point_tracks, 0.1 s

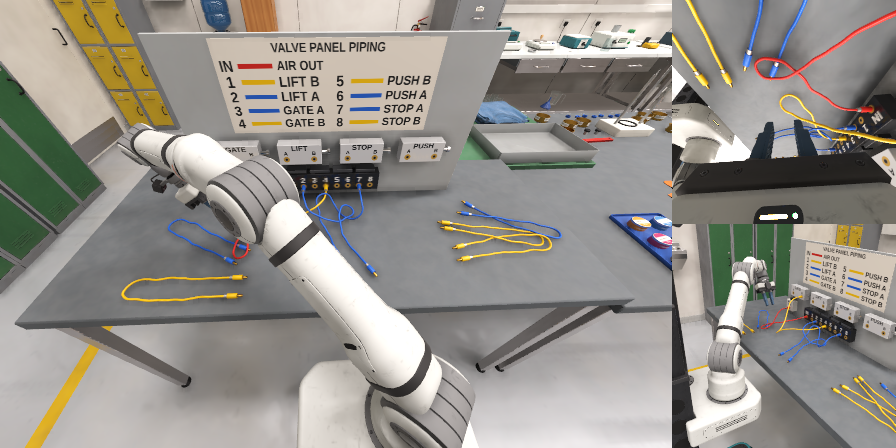R -289 -41 655, 53 57 63, -6 -72 69, 28. Base. Head -3 46. Camera 597, 0 -70 -72
0: (187.9, 177.7, 0.579)
1: (226.0, 214.2, 0.638)
2: (230.4, 202.2, 0.671)
base: (0.000, 0.000, 0.000)
head: (-0.060, 0.800)

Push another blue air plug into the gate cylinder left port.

0: (183.8, 190.8, 0.603)
1: (216.8, 228.6, 0.653)
2: (225.4, 216.3, 0.686)
